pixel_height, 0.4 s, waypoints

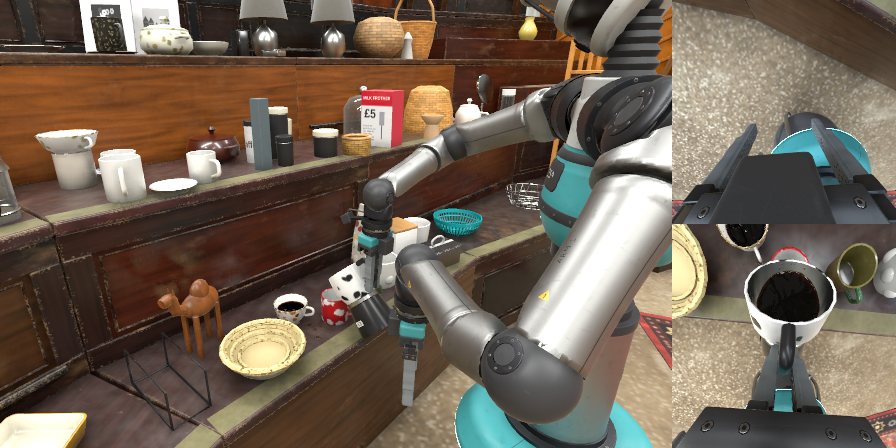R 81 481 862, -4 100 4, 68 -1 73, 14. L 127 521 587, 0 100 0, 25 0 97, 80. Camera 631, 0 35 94, 100 1 0

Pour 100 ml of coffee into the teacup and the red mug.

R372280160506500506486 L409379110
